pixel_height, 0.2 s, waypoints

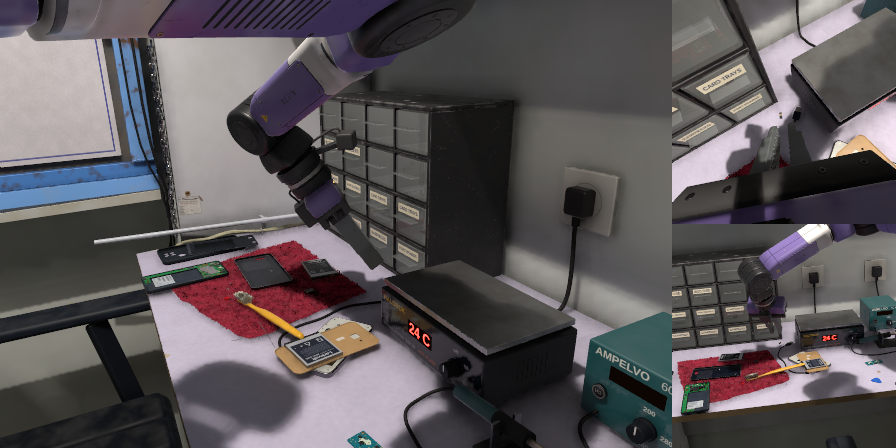R 45 288 711, 57 82 7, 12 0 -99, 15. Camera 367, -1 31 95, 100 3 0

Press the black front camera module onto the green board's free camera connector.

R372256077
